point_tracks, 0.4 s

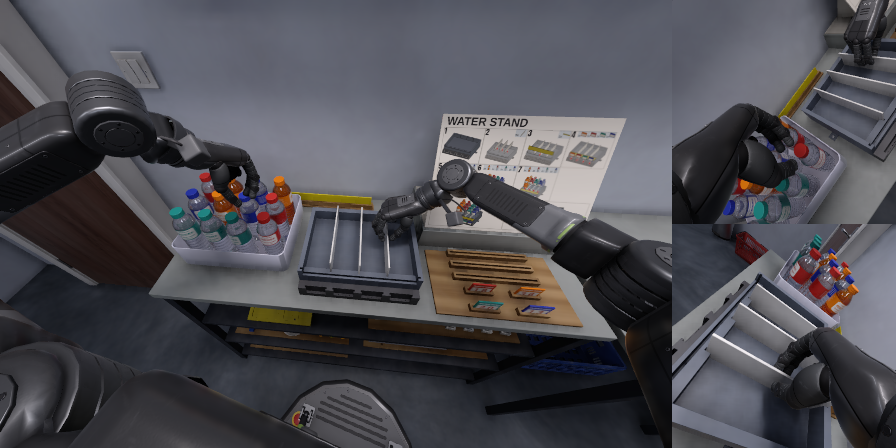R 142 33 625, -8 69 72, -99 -15 4, 11, tips 15 34 125, 23 60 126, 7 61 125, -10 42 58, -22 41 52. L -188 -56 466, 2 67 74, -51 64 -57, 16, tips 15 -31 125, 24 -62 125, 6 -62 125, -10 -40 66, -21 -39 60. Base. Head 19 45. Camera 586, -2 -67 -74
0: (399.6, 201.8, 0.539)
1: (392.8, 235.9, 0.625)
2: (381.3, 234.1, 0.626)
3: (0.015, 0.034, 0.125)
4: (0.023, 0.060, 0.126)
5: (0.007, 0.061, 0.125)
6: (-0.010, 0.042, 0.058)
7: (-0.022, 0.041, 0.052)
10: (218.6, 139.5, 0.377)
11: (235.3, 200.5, 0.455)
12: (248.5, 190.2, 0.476)
13: (0.015, -0.031, 0.125)
14: (0.024, -0.062, 0.125)
15: (0.006, -0.062, 0.125)
16: (-0.010, -0.040, 0.066)
17: (-0.021, -0.039, 0.060)
base: (0.000, 0.000, 0.000)
head: (0.326, 0.783)

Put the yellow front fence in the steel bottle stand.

0: (400.1, 198.8, 0.531)
1: (393.7, 233.8, 0.618)
2: (380.9, 231.8, 0.619)
3: (0.015, 0.031, 0.124)
4: (0.023, 0.063, 0.125)
5: (0.007, 0.062, 0.125)
6: (-0.010, 0.041, 0.063)
7: (-0.021, 0.039, 0.058)
10: (229.0, 142.7, 0.396)
11: (244.1, 200.2, 0.476)
12: (255.9, 190.0, 0.496)
13: (0.015, -0.032, 0.124)
14: (0.023, -0.062, 0.126)
15: (0.006, -0.063, 0.126)
